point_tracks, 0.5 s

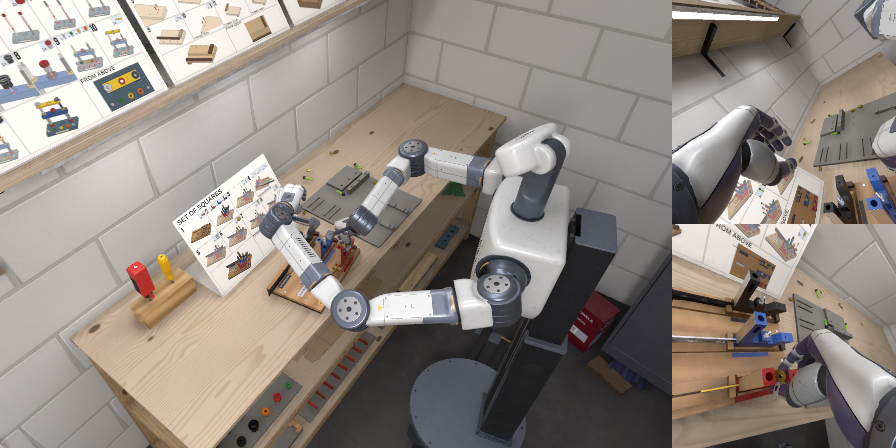R 29 72 1584, 7 71 70, -46 -60 66, 6, tips 16 32 125, 16 61 125, 7 45 63, -10 43 56, -22 42 51. L -110 -65 1484, 11 19 98, -16 97 -17, 18, tips 15 -31 124, 21 -64 125, 4 -63 125, -12 -64 122, -27 -66 110. Base. Camera 1253, -1 -72 -70
0: (341.7, 218.6, 1.500)
1: (345.5, 246.9, 1.575)
2: (341.9, 242.0, 1.592)
3: (0.016, 0.032, 0.125)
4: (0.016, 0.061, 0.125)
5: (0.007, 0.045, 0.063)
6: (-0.010, 0.043, 0.056)
7: (-0.022, 0.042, 0.051)
10: (292.1, 192.6, 1.367)
11: (298.8, 208.2, 1.481)
12: (300.9, 196.5, 1.487)
13: (0.015, -0.031, 0.124)
14: (0.021, -0.064, 0.125)
15: (0.004, -0.063, 0.125)
16: (-0.012, -0.064, 0.122)
17: (-0.027, -0.066, 0.110)
base: (0.000, 0.000, 0.000)

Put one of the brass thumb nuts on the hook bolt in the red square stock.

0: (343.9, 218.7, 1.501)
1: (346.1, 247.6, 1.575)
2: (341.1, 241.7, 1.595)
3: (0.016, 0.028, 0.125)
4: (0.016, 0.066, 0.125)
6: (-0.011, 0.043, 0.056)
10: (292.1, 192.8, 1.367)
11: (298.8, 208.4, 1.481)
12: (300.9, 196.6, 1.487)
